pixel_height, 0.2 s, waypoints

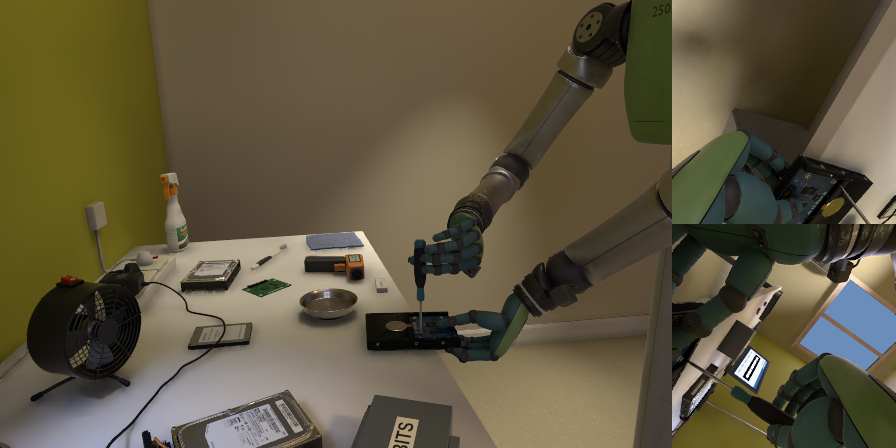R 126 232 676, -89 9 -45, 45 -2 -89, 13, tips 14 30 126, 21 58 124, 4 58 124, -12 66 122, -27 70 109. L 166 369 704, -96 6 29, 0 -98 18, 10, tips 16 -31 126, 22 -58 124, 5 -55 121, -13 -52 120, -28 -62 109. Camera 373, -1 24 97, 100 4 0

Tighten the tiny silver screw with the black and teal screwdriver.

R422262138500484499487t503528490i499487495m501489494r500500501l500500500 L444334002500500500490t501476492i500505498m500506497r499502500l500499500
